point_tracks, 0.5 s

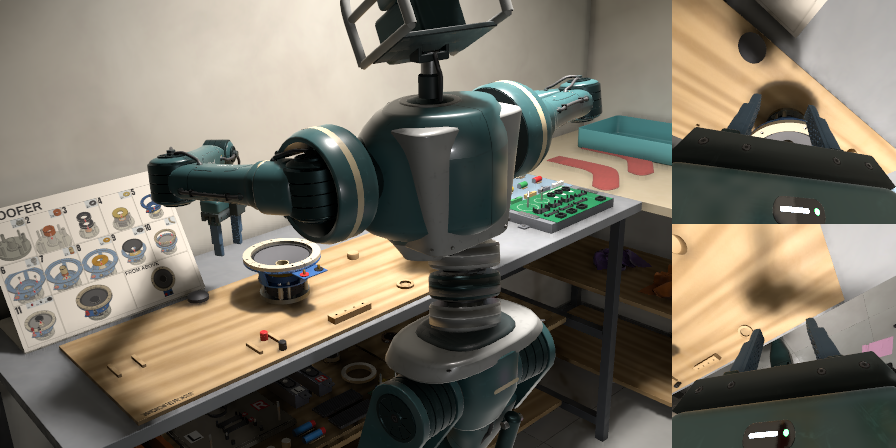R 240 -35 1798, 6 93 36, 93 -18 31, 60. L -239 45 1744, 6 93 37, 45 -35 82, 62. Base. Camera 776, -6 -93 -36
0: (439.2, 157.3, 1.755)
1: (424.3, 210.7, 1.786)
2: (455.4, 204.6, 1.810)
10: (221.6, 192.3, 1.700)
11: (237.6, 236.6, 1.778)
12: (217.0, 250.3, 1.710)
base: (0.000, 0.000, 0.000)

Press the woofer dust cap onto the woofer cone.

0: (439.2, 157.3, 1.755)
1: (424.4, 210.7, 1.786)
2: (455.5, 204.6, 1.811)
10: (187.2, 225.6, 1.687)
11: (210.3, 270.3, 1.754)
12: (178.0, 282.1, 1.707)
